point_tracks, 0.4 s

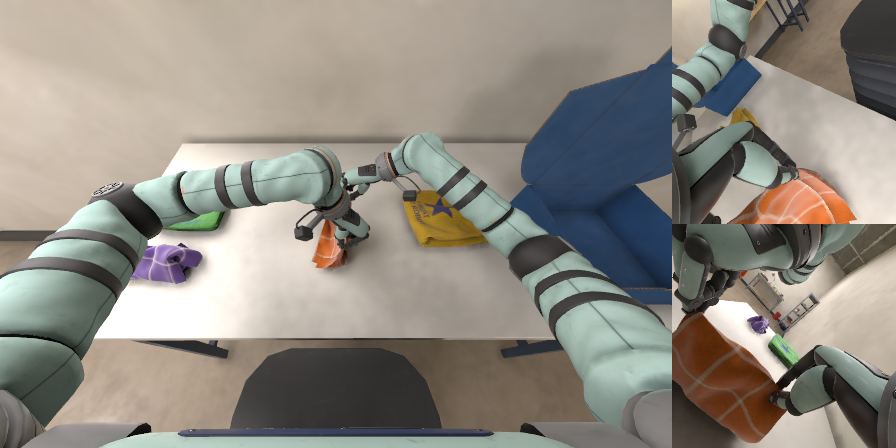R 23 -65 572, -34 53 78, -94 -22 -26, 0, tips 12 32 104, 14 44 105, 6 38 53. L 21 47 494, -20 56 80, -98 -15 -15, 0, tips 12 -33 105, 15 -41 105, 6 -38 52. Base. Head 0 48. Camera 564, 0 -58 -82
0: (364.7, 162.6, 0.479)
1: (347.6, 198.5, 0.575)
2: (340.3, 196.5, 0.570)
3: (0.012, 0.032, 0.104)
4: (0.014, 0.044, 0.105)
5: (0.006, 0.038, 0.053)
10: (361.0, 211.6, 0.398)
11: (340.3, 244.0, 0.493)
12: (349.2, 245.2, 0.496)
13: (0.012, -0.033, 0.105)
14: (0.015, -0.041, 0.105)
15: (0.006, -0.038, 0.052)
base: (0.000, 0.000, 0.000)
head: (-0.001, 0.836)

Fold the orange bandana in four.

0: (381.0, 174.6, 0.507)
1: (363.5, 207.1, 0.604)
2: (356.4, 205.4, 0.599)
3: (0.015, 0.052, 0.096)
4: (0.018, 0.025, 0.095)
10: (382.8, 222.5, 0.426)
11: (359.4, 251.1, 0.521)
12: (367.7, 252.2, 0.524)
13: (0.015, -0.055, 0.095)
14: (0.019, -0.019, 0.093)
